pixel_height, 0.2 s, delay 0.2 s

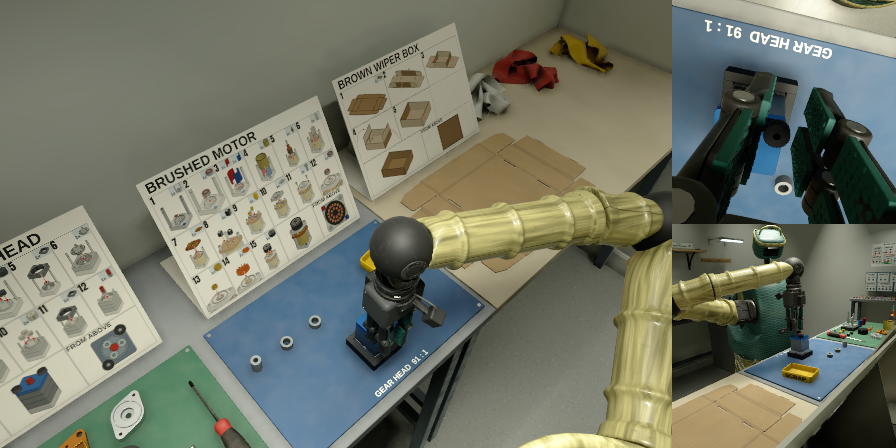R 93 772 449, -1 100 0, -79 0 -61, 24. Camera 890, 1 74 67, 100 -1 0

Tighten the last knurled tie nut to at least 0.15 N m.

R387333112501458500500
